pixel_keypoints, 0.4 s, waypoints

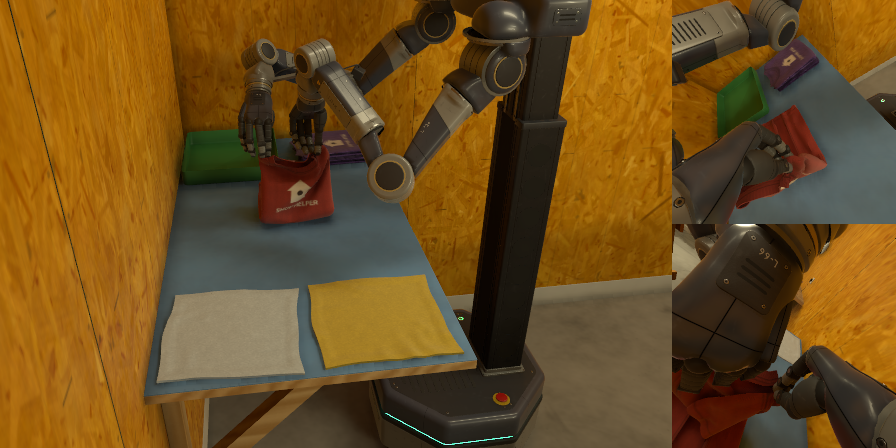R -164 -166 1435, 0 94 33, 2 33 -94, 0, tips 16 40 123, 22 48 125, 7 48 126, -13 47 122, -27 49 109. L -43 -175 1451, 8 96 27, 26 24 -94, 0, tips 15 -47 125, 24 -59 126, 4 -58 126, -13 -50 122, -28 -52 109. Base. Camera 1564, -1 -87 -50

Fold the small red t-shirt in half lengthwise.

R427314510429391509428393509t503528486i497482491m497490494r500501500l500500500 L476310509482388508480387508t504466482i495520491m500511495r500500500l500500500 B500500500
